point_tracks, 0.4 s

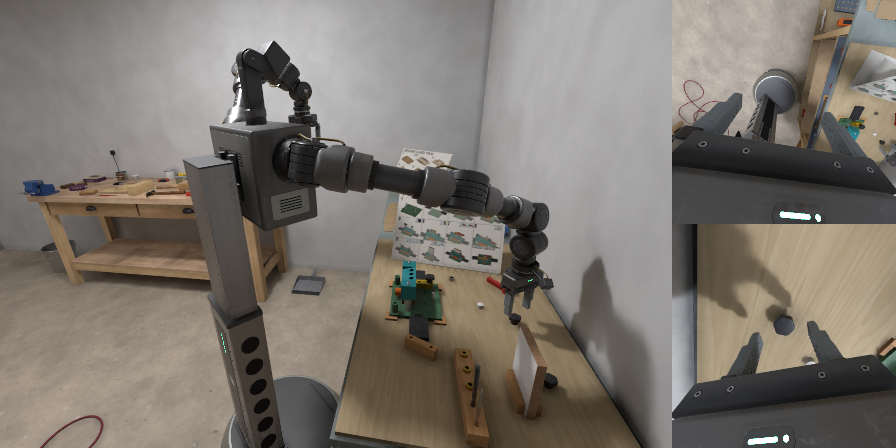R 536 247 977, 6 93 37, -92 19 -34, 63. L -130 -335 1393, 6 93 37, 94 8 -33, 110. Base. Camera 691, -5 -93 -37
0: (522.5, 271.1, 0.932)
1: (526.4, 302.6, 0.991)
2: (505.7, 310.4, 0.963)
10: (301.4, 113.8, 1.348)
11: (318.3, 143.6, 1.371)
12: (290.3, 143.7, 1.415)
base: (0.000, 0.000, 0.000)

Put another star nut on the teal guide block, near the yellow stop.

0: (521.1, 279.8, 0.943)
1: (522.2, 310.9, 1.000)
2: (507.4, 317.9, 0.975)
10: (301.4, 113.7, 1.348)
11: (318.4, 143.6, 1.371)
12: (290.3, 143.7, 1.414)
